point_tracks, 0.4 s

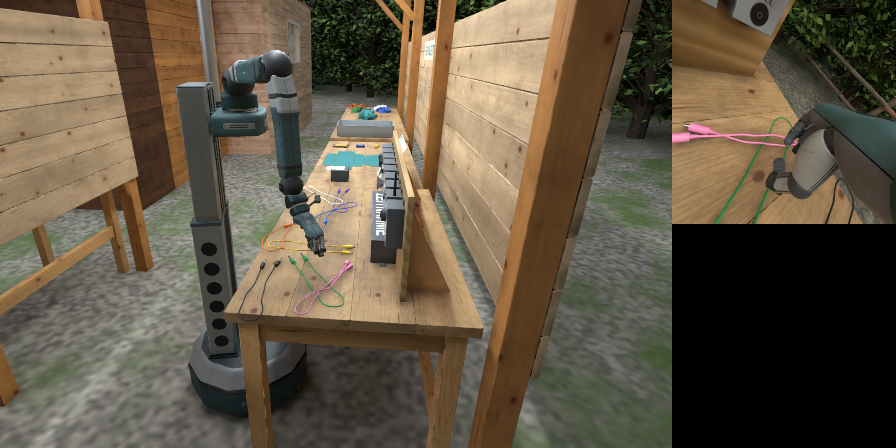R -62 98 1251, 8 92 39, 46 32 -83, 13, tips 17 27 107, 17 67 107, 6 44 74. Base. Camera 1509, 1 -92 -39
0: (311.8, 219.2, 1.204)
1: (313.4, 251.8, 1.265)
2: (317.7, 255.8, 1.237)
3: (0.017, 0.027, 0.107)
4: (0.017, 0.067, 0.107)
5: (0.006, 0.044, 0.074)
base: (0.000, 0.000, 0.000)

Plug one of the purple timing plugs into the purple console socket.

0: (315.8, 207.6, 1.318)
1: (319.1, 237.6, 1.380)
2: (323.9, 240.6, 1.354)
5: (0.006, 0.044, 0.075)
